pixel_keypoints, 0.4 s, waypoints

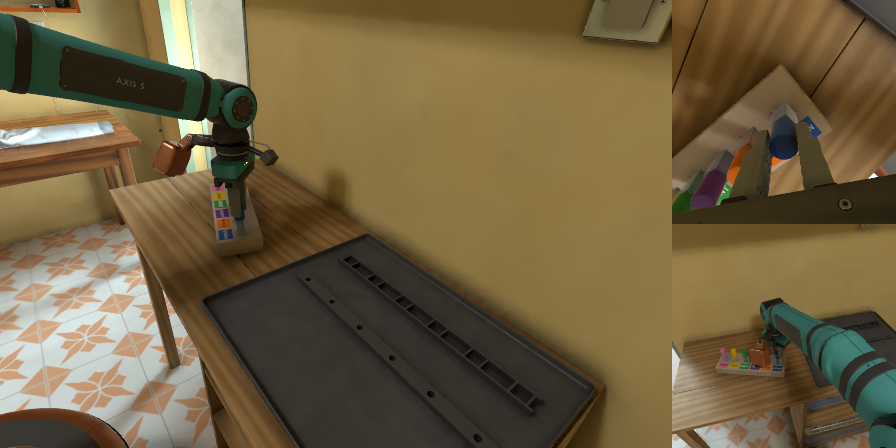R -214 -35 832, -5 86 51, -13 50 -85, 23. Camera 1278, 5 -86 -51

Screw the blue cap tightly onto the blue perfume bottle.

R398398501411473486394477515
